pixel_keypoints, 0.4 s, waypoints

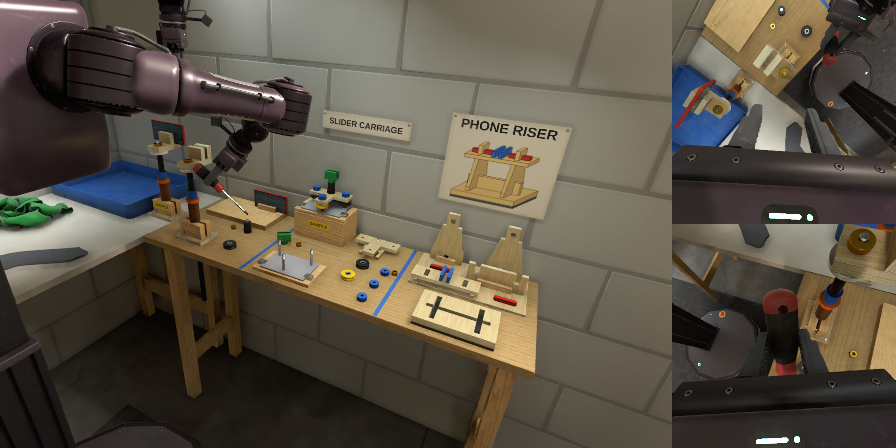R -362 -131 1130, -69 63 36, 6 -44 89, 32. L -440 -417 1102, -5 90 44, 19 44 -88, 48. Base. Camera 649, 5 -90 -44

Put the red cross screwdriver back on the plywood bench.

R403417542395476547393473518 L337207499341280499345276499 B500500500
